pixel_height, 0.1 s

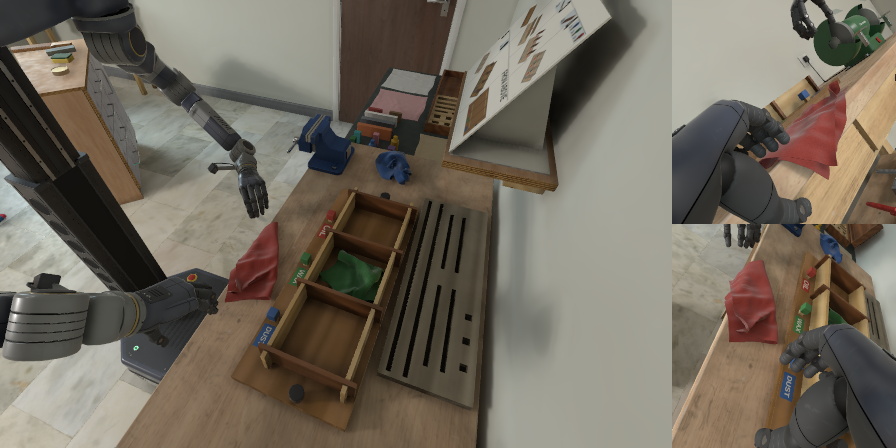R -268 552 270, 0 100 0, 51 0 86, 69, tips 15 5 124, 21 89 125, 4 89 125, -13 90 122, -27 88 109. L -242 713 695, 23 71 -67, -23 71 67, 58, tips 15 -11 125, 21 -84 125, 4 -84 125, -12 -84 122, -28 -87 109. Base. Camera 720, 1 74 68, 100 -1 0

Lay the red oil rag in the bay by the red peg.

R181320168500500500501t500500500i500500500m500499500r500499500l499504499 L253214006500500500501t500500500i500500499m500501500r500500500 B500500500
